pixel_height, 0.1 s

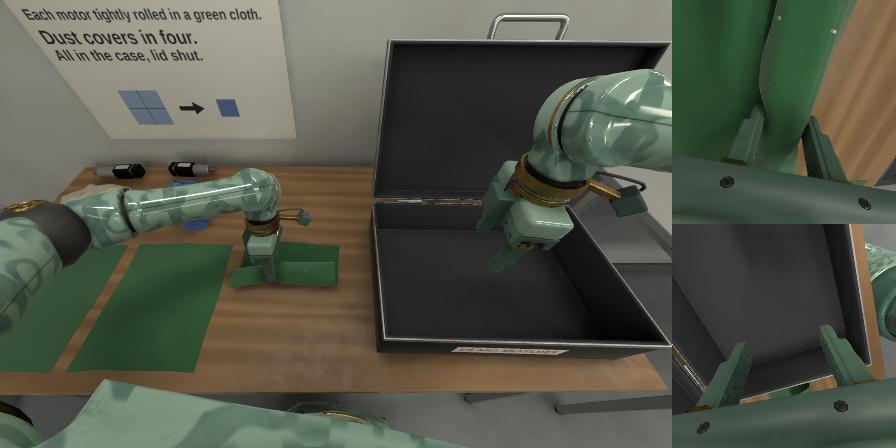R 244 335 226, 0 100 1, -15 1 -99, 66. L -149 535 288, 0 96 -28, 1 -28 -96, 36. Base. Head 8 52. Camera 569, 0 78 62, 100 0 0

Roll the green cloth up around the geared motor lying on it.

R489243234 L272267034484500500496 B500500500 E499500
